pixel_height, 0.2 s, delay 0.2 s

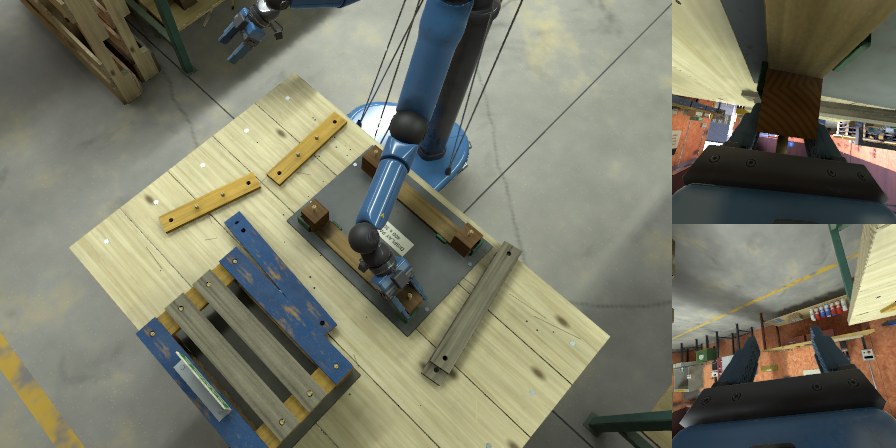R -325 1214 1087, -73 61 -32, 40 0 -92, 72. L 193 1263 313, 57 59 -58, 71 0 70, 57. Base. Camera 1328, 0 92 39, 100 0 0

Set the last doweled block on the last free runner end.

R228049114500500500500 L411304053501500500490 B500500500
